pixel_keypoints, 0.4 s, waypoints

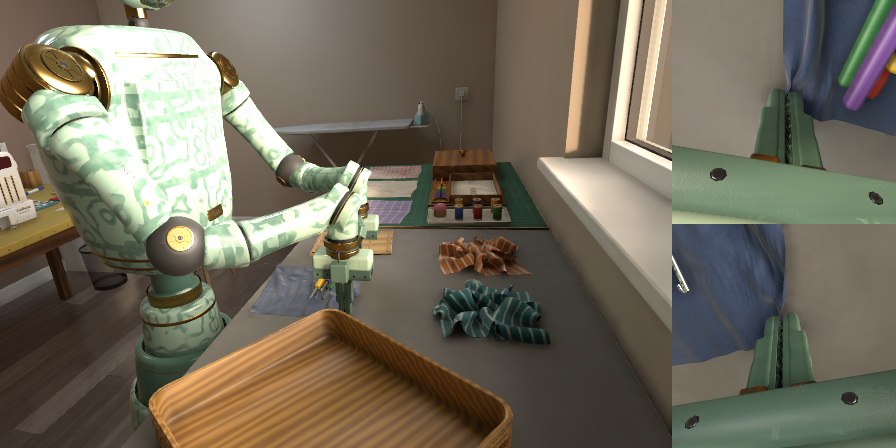R 19 167 866, 5 94 33, 97 2 -22, 2. L 49 97 1062, 5 94 33, -98 -1 18, 2. Base. Camera 454, -8 -94 -33

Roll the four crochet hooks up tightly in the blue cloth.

R504535498503617497512618498 L516486499513554500524555498 B500500500
